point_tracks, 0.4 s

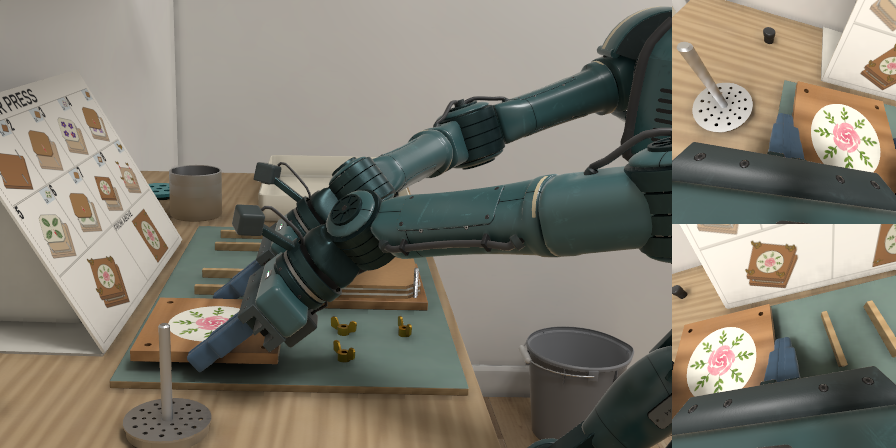R -132 86 1001, -78 61 17, 0 -27 96, 0. L -133 132 835, -78 61 17, 0 -27 96, 0. Base. Camera 392, 2 -96 -27
0: (301.9, 234.6, 0.981)
1: (223.9, 297.9, 0.992)
2: (226.1, 292.0, 1.011)
10: (294.1, 283.5, 0.814)
11: (203.6, 350.5, 0.844)
12: (200.5, 359.0, 0.825)
base: (0.000, 0.000, 0.000)

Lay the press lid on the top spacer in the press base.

0: (302.2, 235.5, 0.976)
1: (224.0, 299.4, 0.987)
2: (226.1, 293.5, 1.006)
10: (294.7, 282.2, 0.819)
11: (204.7, 348.9, 0.849)
12: (201.6, 357.3, 0.830)
